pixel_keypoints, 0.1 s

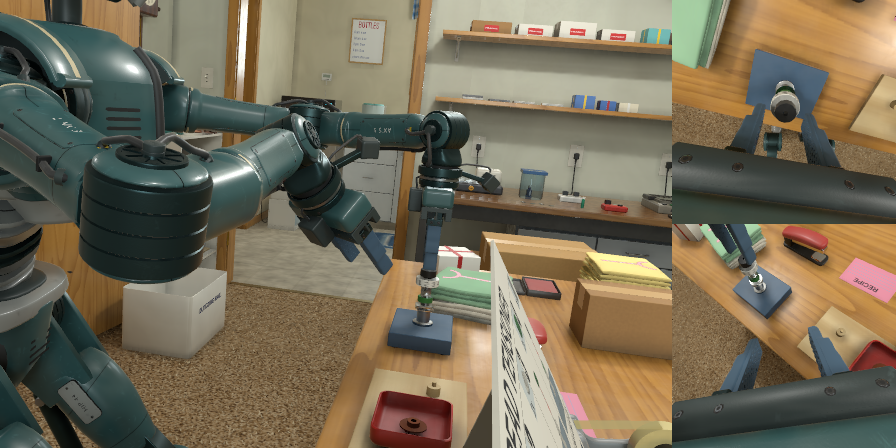R 41 45 848, 47 65 59, 64 21 -74, 56. L 155 57 1027, -8 98 19, -13 18 -97, 44. Base. Camera 380, 9 -98 -19

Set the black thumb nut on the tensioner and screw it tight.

R487459500 L599417513590530514591518513 B500500500
